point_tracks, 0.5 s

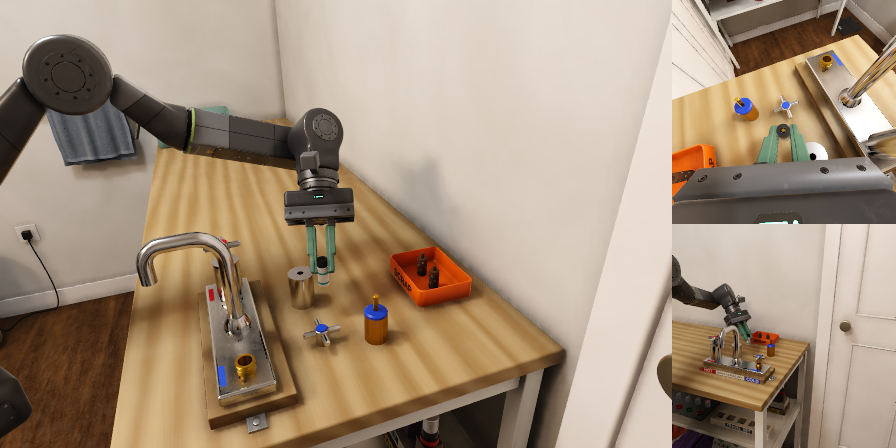R -21 66 671, 6 97 -24, -100 6 0, 15. Camera 1262, -5 -90 -44
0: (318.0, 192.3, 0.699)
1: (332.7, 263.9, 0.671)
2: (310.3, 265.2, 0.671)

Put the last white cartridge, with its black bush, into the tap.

0: (299.9, 218.6, 0.589)
1: (276.7, 304.3, 0.566)
2: (265.2, 299.8, 0.577)
